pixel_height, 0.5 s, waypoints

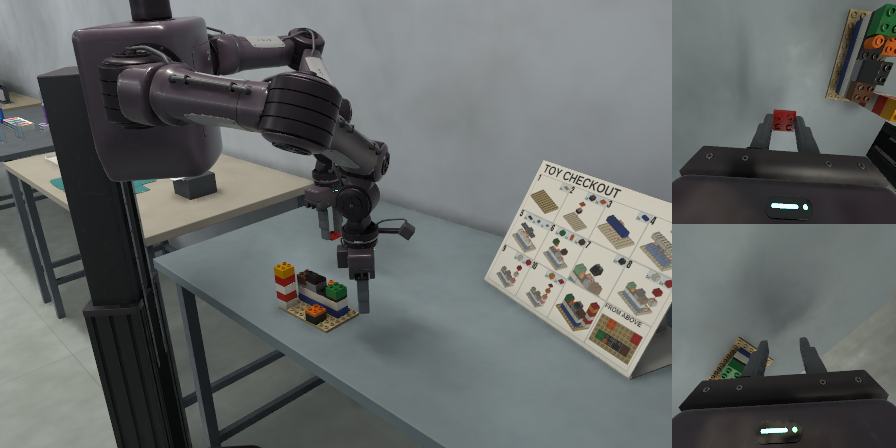R 15 565 1013, 0 100 0, -3 0 -100, 44. L -47 539 1306, 1 100 0, -71 0 -71, 31. Base. Camera 658, -3 37 93, 100 7 0

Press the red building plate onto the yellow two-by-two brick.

R362299093499500499500 L292245137500503501469 B500500500
